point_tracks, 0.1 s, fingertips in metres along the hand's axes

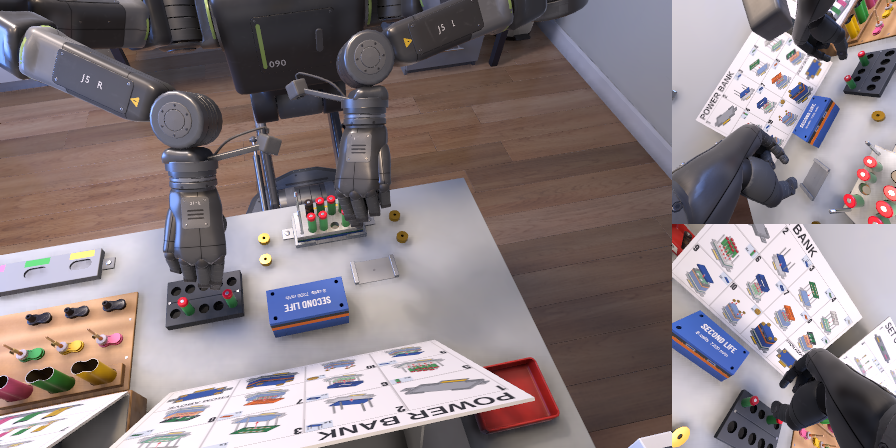R -179 71 621, -13 63 76, 19 77 -61, 10, tips 15 29 125, 15 65 125, 6 44 75, -10 40 66, -21 39 60. L 39 -18 659, 19 64 75, 22 -77 60, 11, tips 15 -28 124, 16 -65 125, 6 -43 74, -10 -40 66, -22 -39 59. Base. Camera 669, -3 -58 -82
0: (205.5, 219.4, 0.529)
1: (213.8, 262.6, 0.630)
2: (214.0, 279.9, 0.612)
3 thumb: (0.015, 0.029, 0.125)
4 index: (0.015, 0.065, 0.125)
5 middle: (0.006, 0.044, 0.075)
6 ring: (-0.010, 0.040, 0.066)
7 little: (-0.021, 0.039, 0.060)
10: (346.6, 153.5, 0.569)
11: (361.7, 204.3, 0.668)
12: (358.1, 219.1, 0.649)
13 thumb: (0.015, -0.028, 0.124)
14 index: (0.016, -0.065, 0.125)
15 middle: (0.006, -0.043, 0.074)
16 ring: (-0.010, -0.040, 0.066)
17 little: (-0.022, -0.039, 0.059)
base: (0.000, 0.000, 0.000)

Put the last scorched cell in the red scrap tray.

0: (205.1, 219.5, 0.529)
1: (213.5, 262.7, 0.630)
2: (213.8, 280.2, 0.611)
4 index: (0.015, 0.066, 0.125)
5 middle: (0.006, 0.043, 0.075)
6 ring: (-0.010, 0.040, 0.067)
10: (316.3, 134.8, 0.592)
11: (335.1, 187.4, 0.690)
12: (329.4, 200.9, 0.672)
14 index: (0.015, -0.065, 0.125)
16 ring: (-0.010, -0.040, 0.065)
17 little: (-0.021, -0.039, 0.059)
